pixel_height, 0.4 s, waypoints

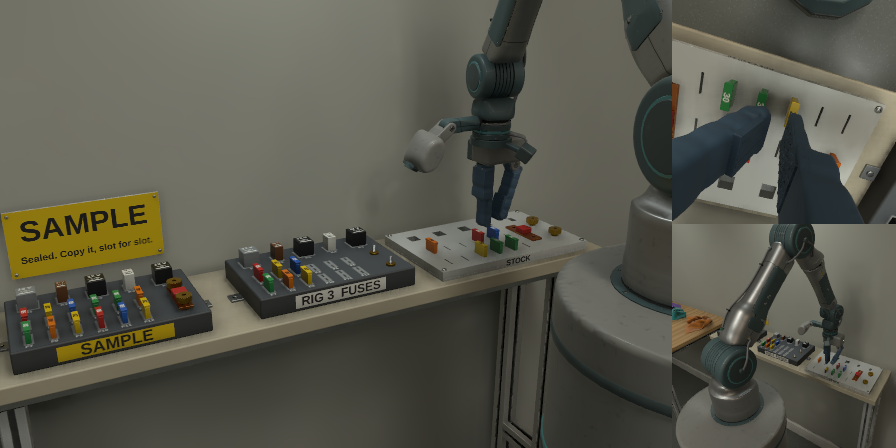R 257 422 1204, 0 100 0, -90 -1 -43, 13. Base. Camera 489, -1 34 94, 100 2 0

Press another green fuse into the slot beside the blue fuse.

R509225043500500499500 B500500500
